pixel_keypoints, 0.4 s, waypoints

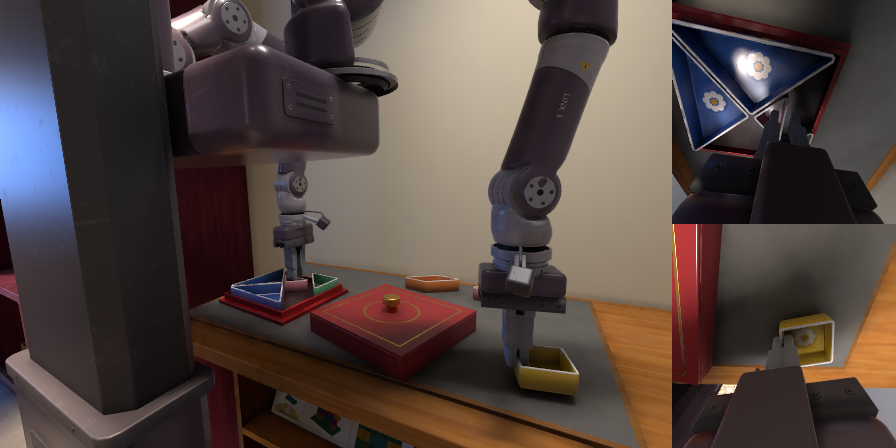R 247 179 450, 4 99 14, 95 1 -32, 3. L -102 124 831, 3 99 15, 62 -14 77, 16. Base. Camera 300, -4 -99 -15

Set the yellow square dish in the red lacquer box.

R631482577623602568636602584 L427466498 B500500500
